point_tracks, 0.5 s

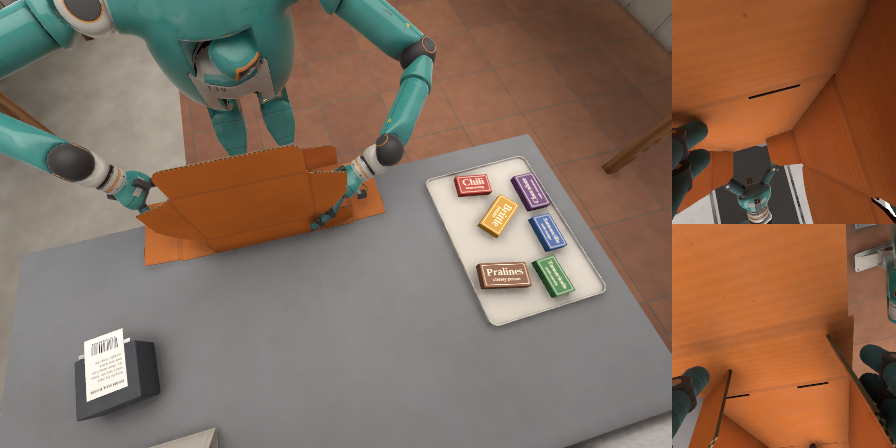R -404 -38 801, 47 35 81, -2 -91 40, 113, tips 0 -65 145, 12 64 147, -12 65 147. L -65 -44 792, -79 54 28, 24 71 -66, 112, tips 0 66 145, 12 -64 146, -12 -64 147. Base. Camera 753, -1 -40 -92
0: (129.3, 187.4, 0.704)
1: (171.5, 232.1, 0.774)
2: (181.0, 185.5, 0.828)
3: (0.000, -0.065, 0.145)
4: (0.012, 0.064, 0.147)
5: (-0.012, 0.065, 0.147)
10: (347.7, 178.1, 0.758)
11: (314.6, 224.3, 0.748)
12: (304.6, 189.0, 0.836)
13: (0.000, 0.066, 0.145)
14: (0.012, -0.064, 0.146)
15: (-0.012, -0.064, 0.147)
base: (0.000, 0.000, 0.000)

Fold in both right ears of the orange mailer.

0: (160.4, 196.0, 0.695)
1: (203.0, 237.7, 0.771)
2: (203.4, 191.4, 0.824)
3: (0.000, -0.065, 0.146)
5: (-0.012, 0.063, 0.147)
10: (347.8, 179.4, 0.768)
11: (315.2, 224.9, 0.758)
12: (305.1, 190.2, 0.844)
13: (0.000, 0.063, 0.146)
14: (0.012, -0.066, 0.147)
15: (-0.012, -0.064, 0.146)
